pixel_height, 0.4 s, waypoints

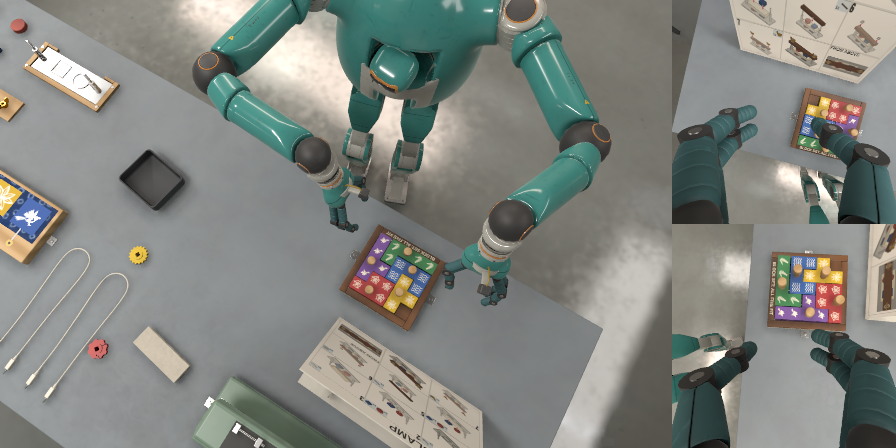R 50 1092 344, 40 89 -21, -43 -2 -90, 59, tips 0 -39 145, 12 38 146, -12 38 146. L 276 1006 145, -9 92 -37, -94 4 33, 59, tips 0 39 145, 12 -38 146, -12 -38 146. Base. Camera 1283, 0 96 27, 100 0 0

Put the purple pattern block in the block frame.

R355208193501500500501t500499500i500500500m500500500 L468289277500500500501t500500500i500500500m500500500 B500500500
